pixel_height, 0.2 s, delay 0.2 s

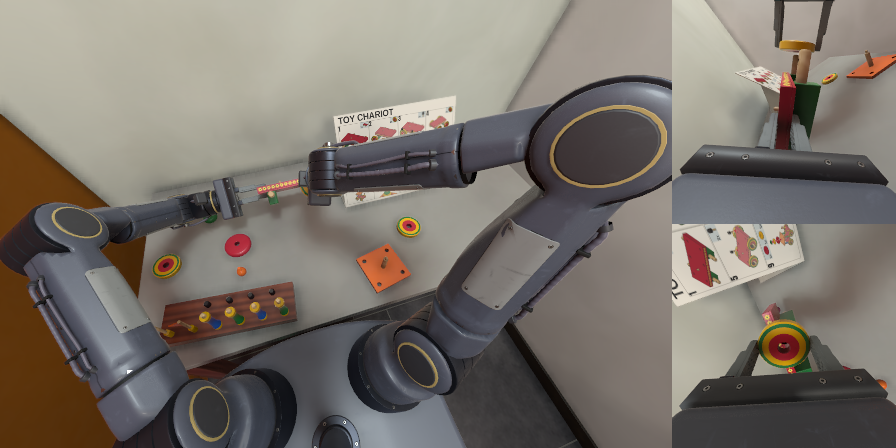R -54 468 447, -19 76 62, -3 63 -78, 72. L -210 545 490, 95 0 30, 23 64 -73, 17. Base. Camera 670, 0 82 57, 100 0 0

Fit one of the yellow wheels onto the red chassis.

R314183198500500500489 L262190126500500498483 B500500500
